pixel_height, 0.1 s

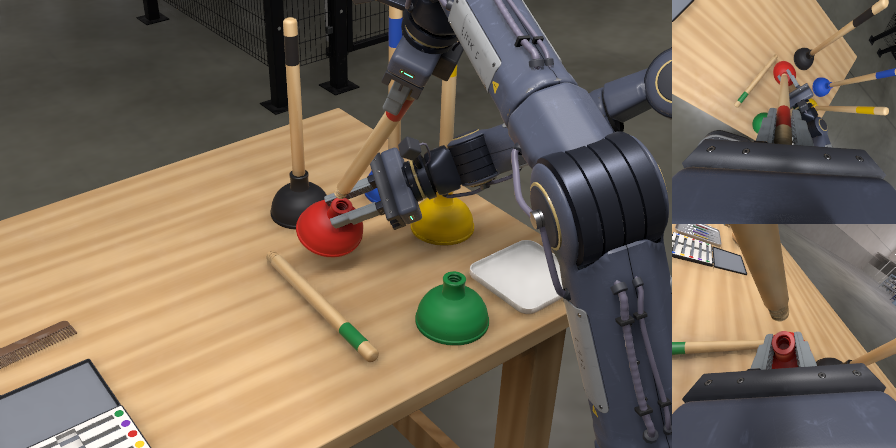R -20 744 1145, -93 36 -4, -23 -49 84, 28. L 63 483 1001, -25 86 45, 39 -34 85, 21. Camera 869, -2 56 83, 100 3 0

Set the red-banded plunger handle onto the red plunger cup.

R330210127506496503498 L395100376501495496490
